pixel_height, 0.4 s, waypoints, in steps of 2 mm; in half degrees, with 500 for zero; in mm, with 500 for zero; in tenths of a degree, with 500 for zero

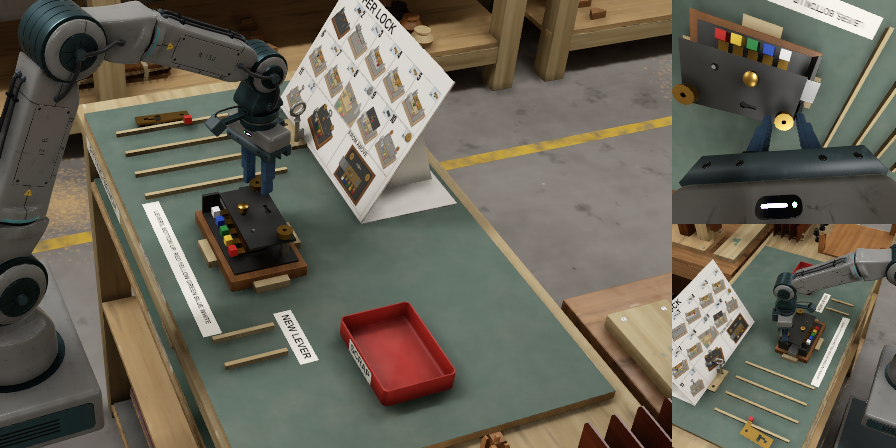R -68 1122 1560, 0 100 0, -70 0 72, 35. Base. Camera 2104, 4 61 79, 100 -6 0

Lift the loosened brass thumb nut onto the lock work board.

R257180491500612500500 B500500500
